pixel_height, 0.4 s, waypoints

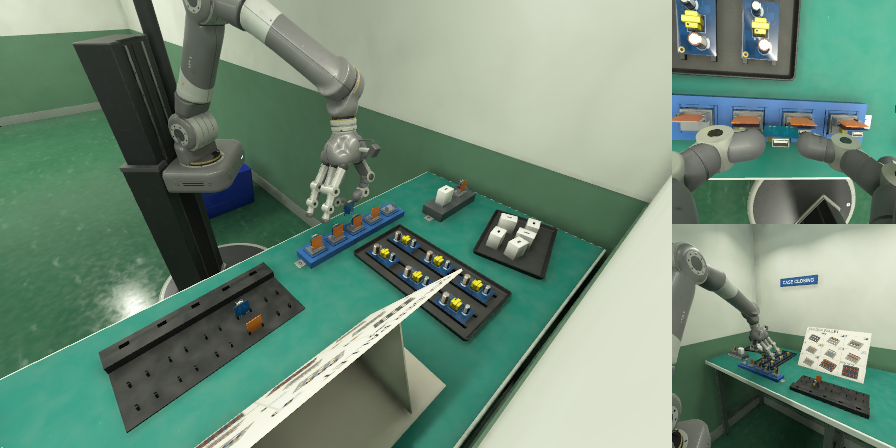R 32 429 656, 8 97 -24, -76 -10 -64, 24, tips 0 -27 159, 30 101 174, 0 20 160, -30 101 174. Base. Camera 564, 0 61 80, 100 0 0

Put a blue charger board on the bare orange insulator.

R371190130499499497485t500505498i500501499m500494497 B500500500
